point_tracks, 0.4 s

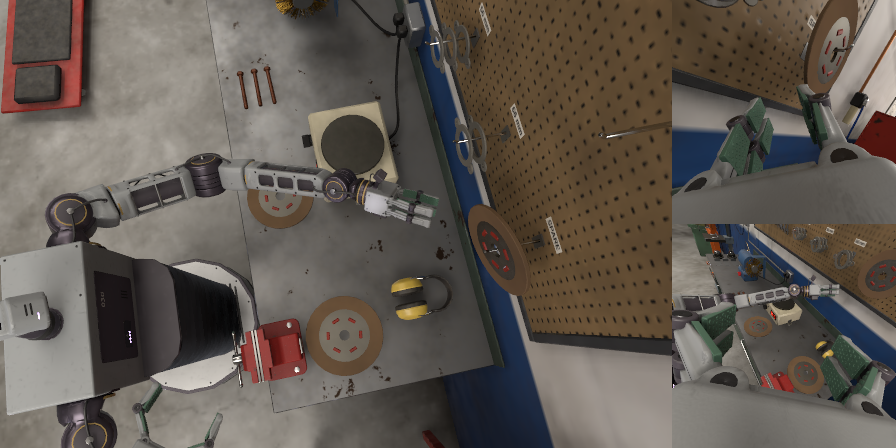R -266 322 805, 37 -73 57, 90 44 -1, 112. L 221 -32 1069, 91 29 -30, -41 48 -78, 44. Camera 1424, 0 -22 -98
0: (148.5, 469.2, 0.737)
1: (156.3, 383.7, 0.806)
2: (221.1, 416.0, 0.805)
10: (379.7, 196.0, 1.104)
11: (423.1, 215.8, 1.044)
12: (429.6, 203.6, 1.094)

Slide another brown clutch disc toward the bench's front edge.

0: (148.1, 468.9, 0.736)
1: (156.0, 383.4, 0.806)
2: (220.8, 415.8, 0.805)
10: (357.6, 180.3, 1.126)
11: (391.8, 212.2, 1.079)
12: (401.8, 201.0, 1.126)
